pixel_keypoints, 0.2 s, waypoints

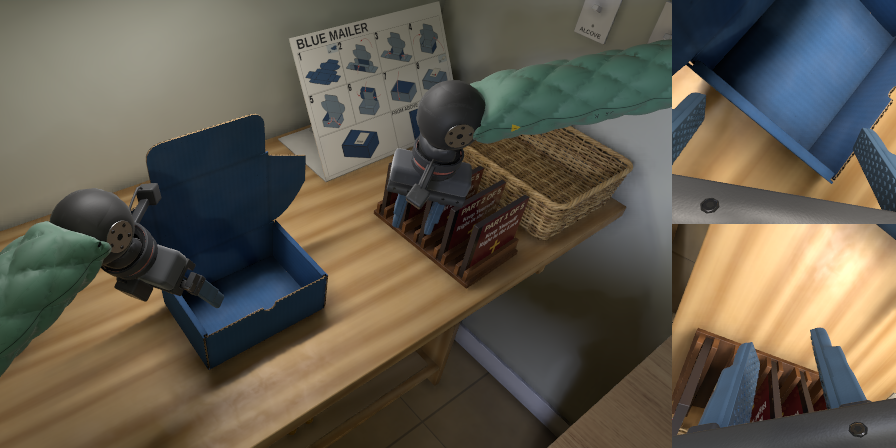R 121 -4 876, -13 65 75, -98 -22 2, 40. L -225 92 815, 24 43 87, 90 23 -36, 110. Base. Camera 751, 7 -74 -67

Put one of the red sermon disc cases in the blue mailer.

R654384527651487507614462529 L283565511368641487327559518 B500500500
